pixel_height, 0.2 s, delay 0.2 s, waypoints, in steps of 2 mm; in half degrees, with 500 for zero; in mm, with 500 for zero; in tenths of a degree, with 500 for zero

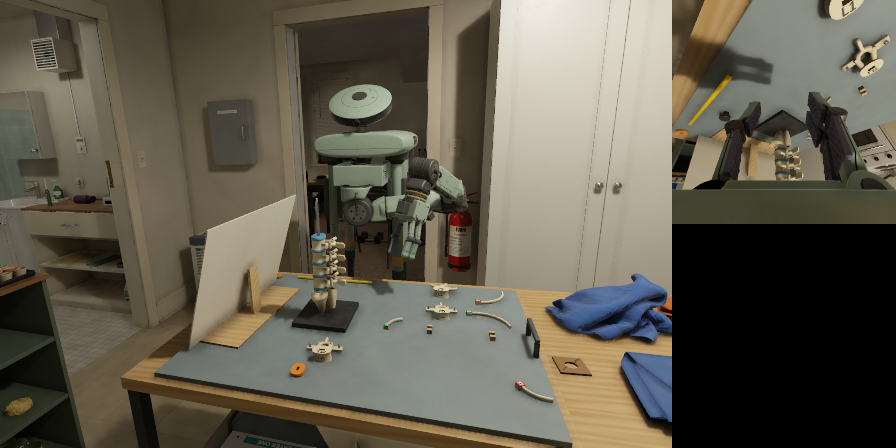R 173 350 1064, -33 90 -28, 52 -8 -85, 59. Base. Camera 1355, -1 24 97, 100 4 0

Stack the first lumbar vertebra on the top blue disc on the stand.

R433271472498466513500 B500500500
